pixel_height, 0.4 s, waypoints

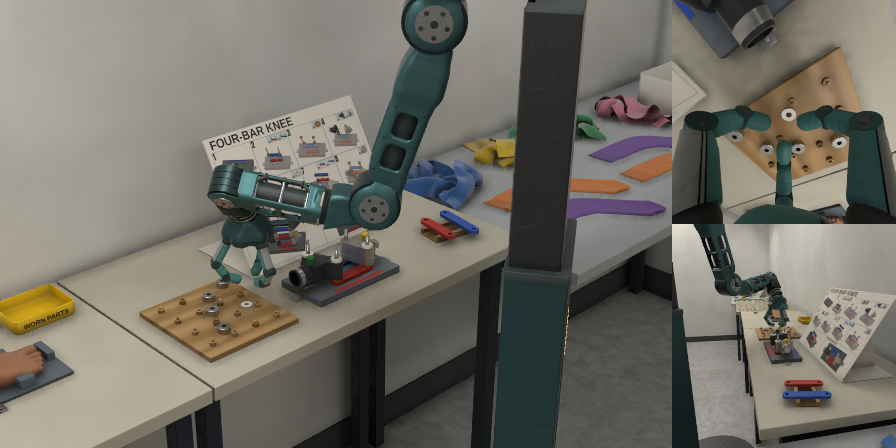R -173 991 1853, 0 100 1, -34 1 -94, 33, tips 0 -25 136, 21 12 137, -21 12 137. Base. Camera 1052, 0 42 91, 100 1 0

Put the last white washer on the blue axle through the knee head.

R245296034499501500499t500500500i500500500m500500500 B500500500
